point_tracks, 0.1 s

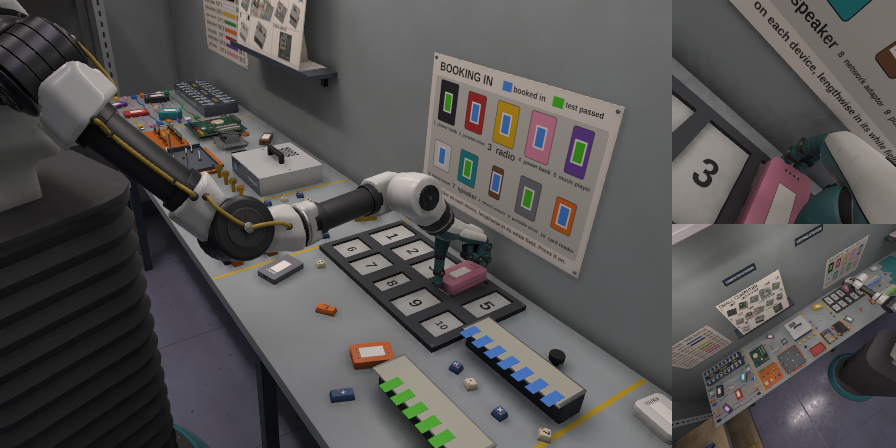R 241 92 1061, 12 91 40, 86 -30 41, 88, tips 16 -5 125, 24 98 126, 5 98 125, -10 43 56, -22 42 51. Base. Camera 634, 1 -87 -49
0: (456.7, 213.8, 1.013)
1: (437.0, 279.5, 1.039)
2: (479.5, 261.0, 1.083)
3: (0.016, -0.005, 0.125)
4: (0.024, 0.098, 0.126)
5: (0.005, 0.098, 0.125)
6: (-0.010, 0.043, 0.056)
7: (-0.022, 0.042, 0.051)
base: (0.000, 0.000, 0.000)

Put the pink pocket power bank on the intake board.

0: (456.7, 213.4, 1.015)
1: (438.6, 277.7, 1.042)
2: (475.3, 262.8, 1.082)
3: (0.017, 0.044, 0.122)
4: (0.022, 0.073, 0.127)
5: (0.005, 0.072, 0.123)
7: (-0.022, 0.041, 0.052)
